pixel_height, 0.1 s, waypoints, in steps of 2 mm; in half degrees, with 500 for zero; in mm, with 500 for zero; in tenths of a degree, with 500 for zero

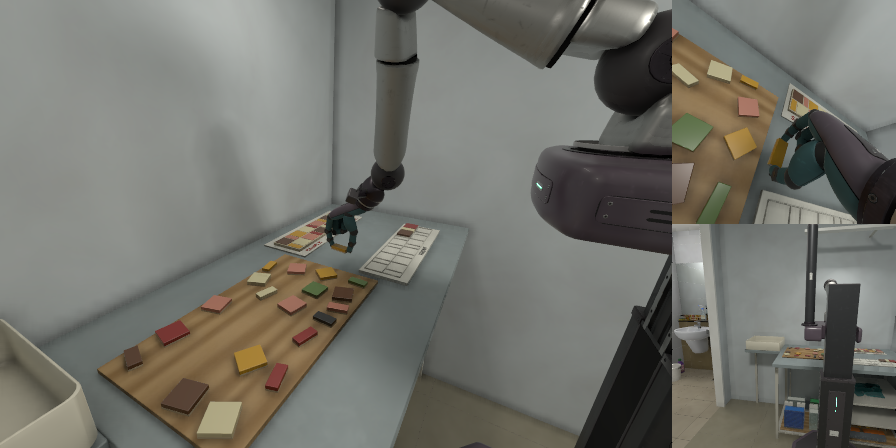R 20 332 738, 0 100 0, -80 -1 59, 26, tips 15 18 124, 16 74 125, 6 45 63, -10 42 56, -22 42 51. Base. Camera 1212, 1 35 94, 100 -2 0

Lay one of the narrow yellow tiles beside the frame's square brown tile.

R362236439500503500485t501512498i501487497m500500500r499500501l501500500 B500500500
